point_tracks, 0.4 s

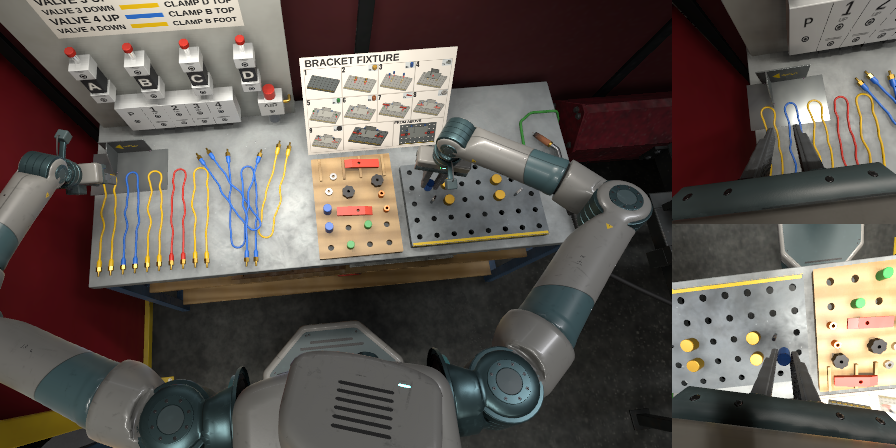R 261 -113 1199, -2 30 95, -99 -16 3, 23. L -627 -117 1168, -5 -1 100, 99 -9 4, 34. Base. Camera 1199, 2 -29 -96
0: (439.8, 163.8, 1.085)
1: (436.9, 183.6, 1.198)
2: (421.4, 181.2, 1.200)
10: (78.5, 175.6, 1.048)
11: (112.9, 179.0, 1.169)
12: (92.6, 180.7, 1.167)
base: (0.000, 0.000, 0.000)

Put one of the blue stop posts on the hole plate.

0: (442.6, 160.6, 1.112)
1: (435.5, 179.3, 1.227)
2: (428.5, 178.3, 1.227)
10: (78.4, 175.7, 1.048)
11: (112.9, 179.0, 1.169)
12: (92.5, 180.8, 1.167)
